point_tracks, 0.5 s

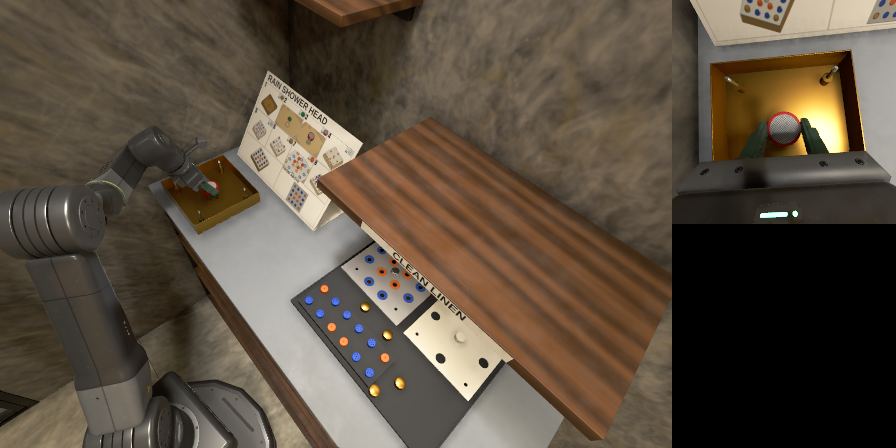R -384 -115 991, 24 33 91, 66 63 -40, 47. Base. Camera 803, 10 -60 -79
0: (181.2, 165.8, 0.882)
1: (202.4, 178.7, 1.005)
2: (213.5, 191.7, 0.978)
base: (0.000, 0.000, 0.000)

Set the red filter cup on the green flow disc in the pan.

0: (182.0, 166.7, 0.882)
1: (203.9, 180.4, 1.004)
2: (213.4, 191.4, 0.981)
